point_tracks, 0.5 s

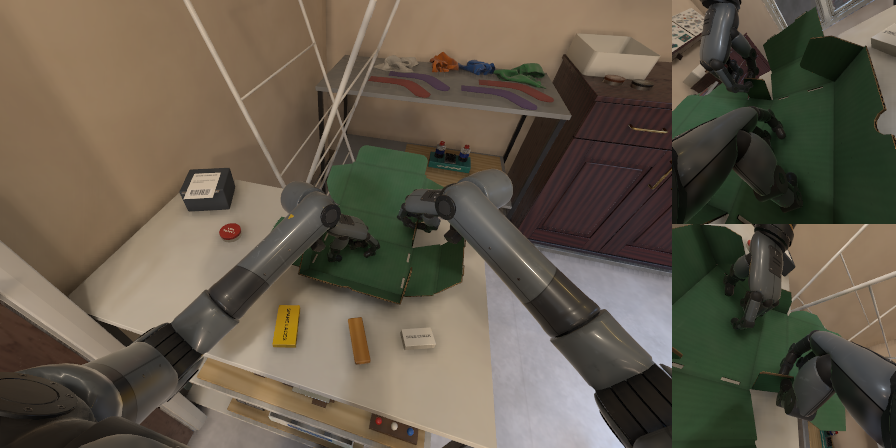R 196 6 731, 12 53 84, -77 -49 41, 0, tips 16 38 108, 24 51 110, 6 44 66, -13 41 58. L 41 80 741, 1 71 70, -95 22 -21, 34, tips 18 -12 111, 27 -81 112, 6 -44 75, -13 -40 67. Base. Head 17 45. Camera 1384, 0 -71 -70
0: (420.9, 195.8, 0.630)
1: (418.5, 227.4, 0.727)
2: (411.3, 223.4, 0.736)
3: (0.016, 0.038, 0.108)
4: (0.024, 0.051, 0.110)
5: (0.006, 0.044, 0.066)
6: (-0.013, 0.041, 0.058)
10: (352.7, 220.5, 0.657)
11: (341.1, 257.9, 0.736)
12: (361.5, 252.6, 0.747)
13: (0.018, -0.012, 0.111)
14: (0.027, -0.081, 0.112)
15: (0.006, -0.044, 0.075)
16: (-0.013, -0.040, 0.067)
base: (0.000, 0.000, 0.000)
head: (0.299, 0.782)

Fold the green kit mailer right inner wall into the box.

0: (410.5, 224.4, 0.600)
1: (414.7, 246.3, 0.702)
2: (407.3, 242.0, 0.711)
3: (0.021, 0.058, 0.096)
4: (0.022, 0.031, 0.094)
5: (0.006, 0.045, 0.064)
6: (-0.013, 0.043, 0.056)
10: (351.5, 224.7, 0.669)
11: (339.9, 261.1, 0.747)
12: (359.7, 255.9, 0.759)
13: (0.016, -0.013, 0.112)
14: (0.027, -0.080, 0.114)
16: (-0.013, -0.040, 0.066)
